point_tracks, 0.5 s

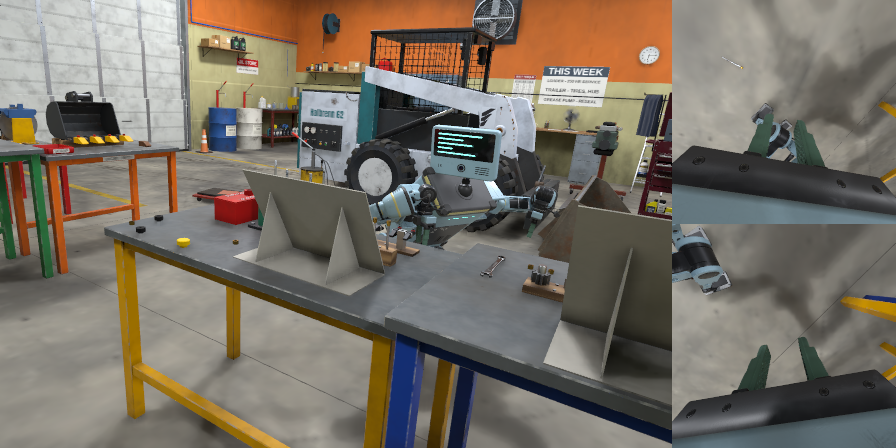R 363 73 1926, -6 96 26, 36 27 -89, 40. L 963 53 2255, -25 94 25, -43 13 -89, 30. Base. Camera 1269, 6 -96 -27
0: (423.7, 212.9, 1.894)
1: (416.8, 238.2, 1.953)
2: (424.3, 242.5, 1.899)
10: (537.3, 210.8, 2.225)
11: (528.4, 234.3, 2.233)
12: (528.9, 232.8, 2.278)
base: (0.000, 0.000, 0.000)

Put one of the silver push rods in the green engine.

0: (423.7, 212.9, 1.894)
1: (416.8, 238.2, 1.952)
2: (424.3, 242.5, 1.899)
10: (536.5, 227.4, 2.218)
11: (524.5, 249.1, 2.210)
12: (519.2, 246.1, 2.258)
